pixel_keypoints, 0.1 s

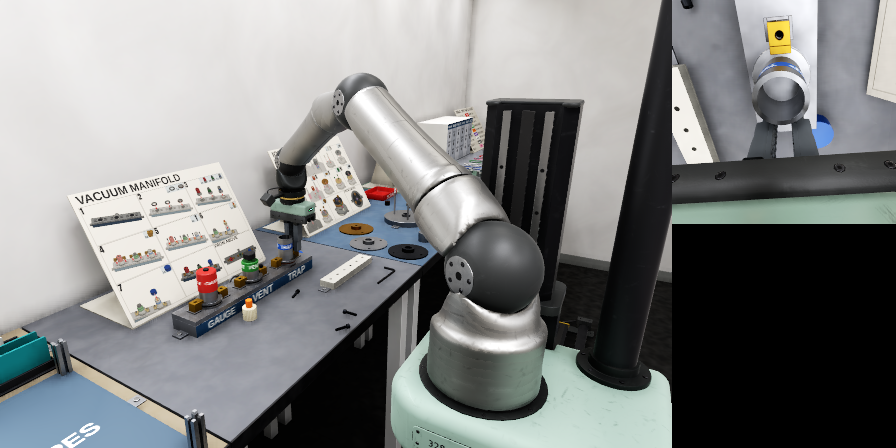R -110 56 1185, 0 95 32, -85 -16 50, 13. Base. Camera 494, -1 -95 -31

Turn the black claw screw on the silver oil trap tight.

R459463512464528514456526510 B500500500
